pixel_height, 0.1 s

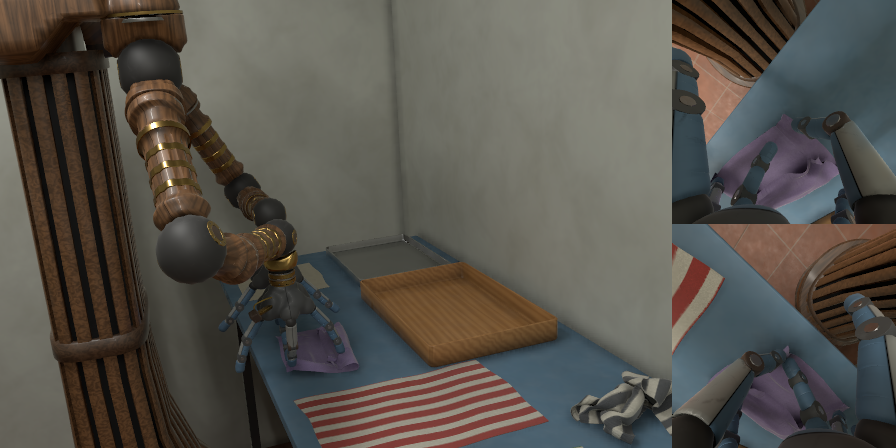R -159 689 1426, 0 100 0, -25 0 97, 0, tips 0 -9 180, 115 0 177, 1 10 181, -115 0 177. L -194 681 1605, 0 100 0, -25 0 97, 37, tips 0 28 179, 144 0 160, 0 -28 179, -143 0 160. Base. Camera 725, -2 26 97, 100 8 0

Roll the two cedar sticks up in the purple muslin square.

R290356036t500512493i501500500m500483490r500500500 L280323042500500500492t500497499i502500498m500505498r497500497
